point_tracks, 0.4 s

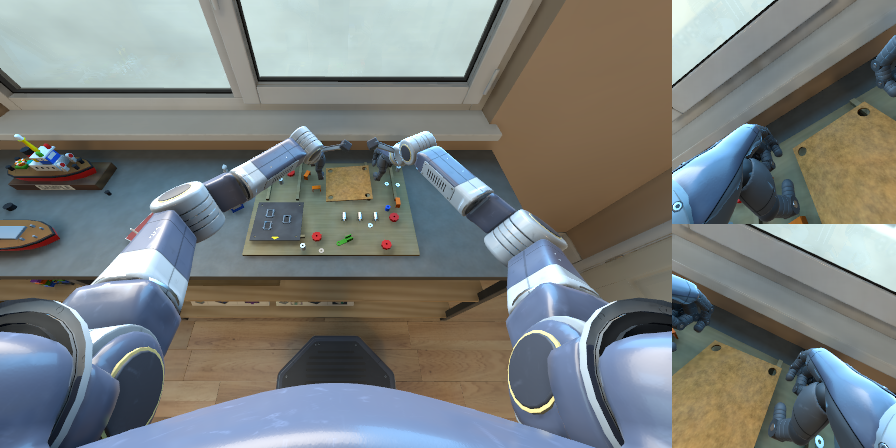R 130 -180 804, -28 51 81, 0 -85 53, 20, tips 17 23 107, 17 71 107, 6 44 74, -10 40 66, -22 39 60. L -49 -186 816, 8 52 85, 5 85 -53, 21, tips 16 -22 107, 17 -72 108, 6 -43 74, -10 -40 66, -21 -39 60. Base. Head 0 57. Camera 631, 0 -54 -84
0: (388.9, 143.2, 0.706)
1: (373.2, 174.9, 0.793)
2: (372.3, 166.5, 0.814)
3: (0.017, 0.023, 0.107)
4: (0.017, 0.071, 0.107)
5: (0.006, 0.044, 0.074)
6: (-0.010, 0.040, 0.066)
7: (-0.022, 0.039, 0.060)
10: (315.6, 141.7, 0.714)
11: (321.0, 174.1, 0.805)
12: (320.8, 165.6, 0.827)
13: (0.016, -0.022, 0.107)
14: (0.017, -0.072, 0.108)
15: (0.006, -0.043, 0.074)
16: (-0.010, -0.040, 0.066)
17: (-0.021, -0.039, 0.060)
base: (0.000, 0.000, 0.000)
head: (0.000, 1.000)

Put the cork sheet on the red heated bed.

0: (387.6, 148.8, 0.724)
1: (372.4, 179.3, 0.811)
2: (371.4, 170.8, 0.833)
4: (0.016, 0.071, 0.107)
7: (-0.021, 0.039, 0.060)
10: (316.6, 148.5, 0.734)
11: (321.4, 179.3, 0.826)
12: (321.2, 170.9, 0.847)
13: (0.016, -0.021, 0.107)
14: (0.016, -0.071, 0.108)
15: (0.006, -0.043, 0.075)
16: (-0.010, -0.041, 0.067)
17: (-0.021, -0.038, 0.059)
